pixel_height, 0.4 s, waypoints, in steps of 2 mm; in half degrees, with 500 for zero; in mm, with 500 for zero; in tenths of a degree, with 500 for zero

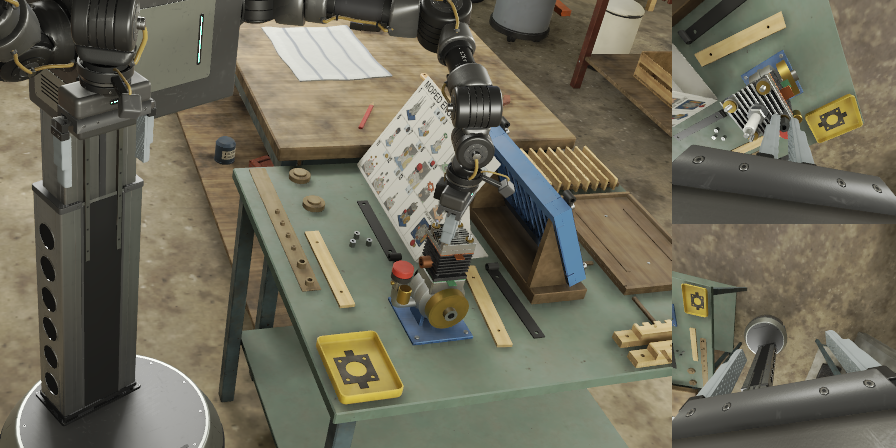R -209 696 1076, 0 100 0, -71 0 -70, 110. L 380 1038 1507, 0 100 0, -40 0 -92, 13. Base. Camera 2086, 9 57 82, 99 -15 0

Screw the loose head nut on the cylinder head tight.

R104163695 L447234524500535500487 B500500500
